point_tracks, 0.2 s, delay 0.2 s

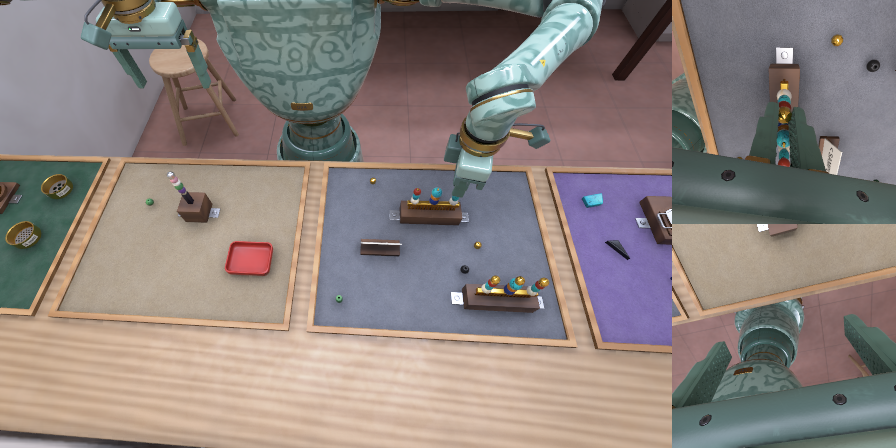R -292 -257 619, 5 49 87, -100 -3 7, 110. L 231 -70 651, 5 48 87, -29 85 -45, 12. Base. Camera 657, -5 -49 -87
0: (133.9, 9.4, 0.515)
1: (206.6, 78.5, 0.615)
2: (136.2, 78.5, 0.624)
10: (478.5, 141.3, 0.546)
11: (457.6, 192.3, 0.643)
12: (459.8, 178.6, 0.658)
base: (0.000, 0.000, 0.000)

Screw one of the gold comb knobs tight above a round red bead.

0: (134.0, 9.3, 0.515)
1: (206.6, 78.4, 0.615)
2: (136.2, 78.4, 0.624)
10: (478.1, 141.1, 0.546)
11: (454.3, 187.8, 0.649)
12: (462.5, 182.8, 0.654)
